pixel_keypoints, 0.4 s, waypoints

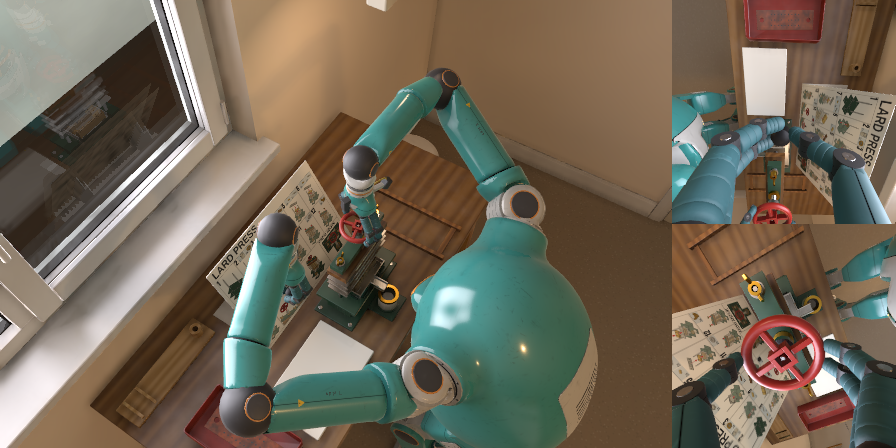R 54 2 1415, 2 54 84, 56 69 -46, 85, tips 0 -53 146, 12 50 146, -12 50 147. L -102 143 1255, 1 55 84, -83 -46 31, 9, tips 0 13 145, 12 -7 145, -12 -18 147. Base. Camera 1511, -1 -55 -84

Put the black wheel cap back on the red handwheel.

R522460508511484505533523509t500519500i500485500m500485500 L446558500447597499455604501t500488494i500503498m500518493 B500500500
